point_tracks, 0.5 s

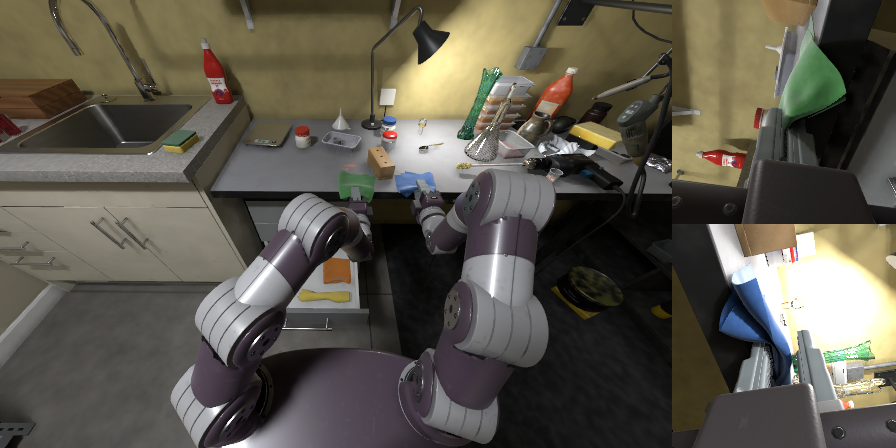R 274 -120 734, -1 -74 67, 1 -67 -74, 24. L 63 -104 742, 0 -77 64, -1 64 77, 6. Base. Head 0 48. Camera 1294, 0 -67 -74
0: (429.2, 212.4, 0.654)
1: (416.7, 191.5, 0.750)
2: (420.5, 180.9, 0.718)
10: (356.5, 218.9, 0.665)
11: (353.9, 194.4, 0.752)
12: (354.4, 188.5, 0.732)
base: (0.000, 0.000, 0.000)
head: (-0.002, 0.838)

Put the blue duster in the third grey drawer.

0: (429.5, 212.4, 0.653)
1: (417.6, 189.9, 0.745)
2: (420.2, 182.7, 0.723)
10: (356.5, 218.9, 0.665)
11: (353.9, 194.5, 0.752)
12: (354.4, 188.4, 0.731)
